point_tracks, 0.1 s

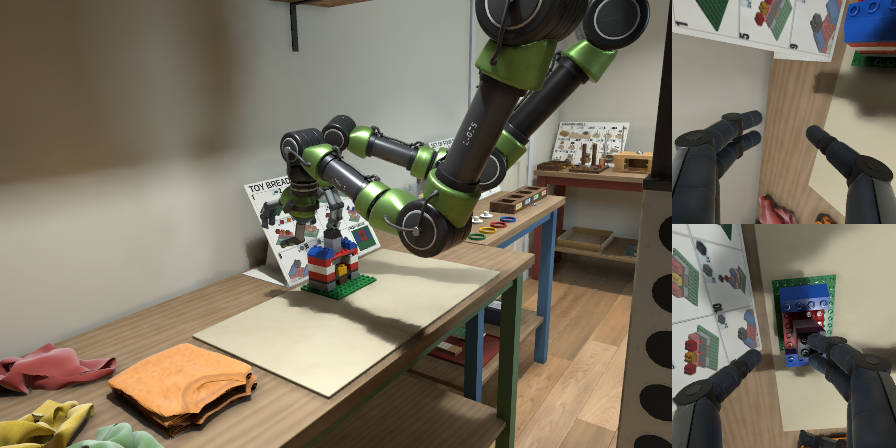R -36 -10 1349, 5 97 26, 77 12 -62, 47, tips 0 -32 146, 12 33 148, -12 33 148. L -139 19 1227, -50 56 66, 59 78 -21, 45, tips 0 31 146, 12 -30 147, -12 -31 147. Base. Camera 1317, -4 -96 -26
0: (318.4, 173.3, 1.319)
1: (311.5, 217.5, 1.370)
2: (331.1, 220.6, 1.328)
3: (0.000, -0.032, 0.146)
4: (0.012, 0.033, 0.148)
5: (-0.012, 0.033, 0.148)
10: (299.4, 200.8, 1.148)
11: (284.2, 241.6, 1.220)
12: (268.5, 220.3, 1.234)
13: (0.000, 0.031, 0.146)
14: (0.012, -0.030, 0.147)
15: (-0.012, -0.031, 0.147)
base: (0.000, 0.000, 0.000)

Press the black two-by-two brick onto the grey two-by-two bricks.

0: (331.3, 158.1, 1.320)
1: (323.7, 202.7, 1.372)
2: (343.5, 205.6, 1.331)
4: (0.012, 0.032, 0.148)
5: (-0.012, 0.032, 0.147)
10: (300.0, 200.5, 1.146)
11: (284.7, 241.4, 1.218)
12: (269.0, 220.0, 1.232)
14: (0.012, -0.031, 0.147)
15: (-0.012, -0.030, 0.147)
